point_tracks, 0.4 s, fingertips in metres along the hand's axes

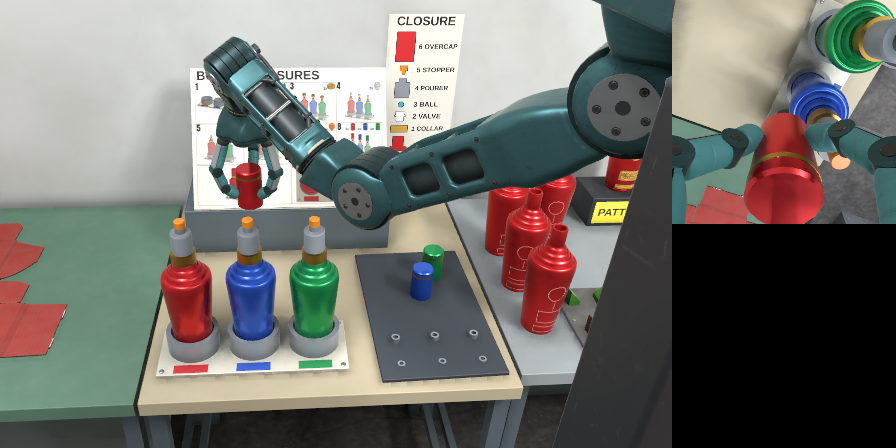R -144 -63 1077, -2 84 54, -5 54 -84, 36, tips 0 -26 152, 22 13 151, -24 14 152. Base. Camera 839, 2 -84 -54
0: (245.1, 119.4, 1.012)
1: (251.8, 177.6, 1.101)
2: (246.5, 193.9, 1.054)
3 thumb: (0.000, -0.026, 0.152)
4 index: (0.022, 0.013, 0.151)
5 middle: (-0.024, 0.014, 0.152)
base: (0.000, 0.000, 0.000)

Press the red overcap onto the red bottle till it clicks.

0: (185.6, 120.6, 0.962)
1: (194.7, 183.9, 1.043)
2: (192.0, 196.5, 1.009)
3 thumb: (0.000, 0.002, 0.138)
4 index: (-0.011, -0.005, 0.130)
5 middle: (0.010, -0.007, 0.129)
